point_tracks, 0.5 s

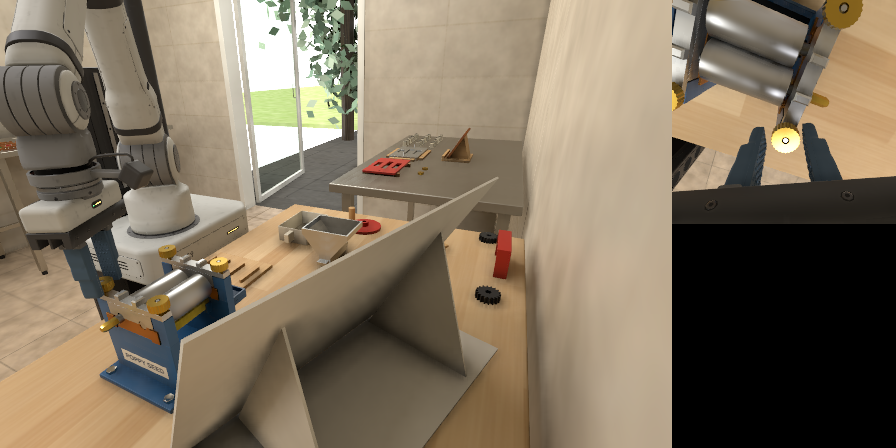R -310 74 467, 2 92 40, 1 40 -92, 32. Base. Camera 1245, -2 -92 -39
0: (72.1, 192.5, 0.419)
1: (112.4, 268.4, 0.491)
2: (88.7, 289.9, 0.443)
base: (0.000, 0.000, 0.000)

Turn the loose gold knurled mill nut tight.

0: (71.6, 191.9, 0.419)
1: (100.9, 274.9, 0.474)
2: (101.0, 281.7, 0.458)
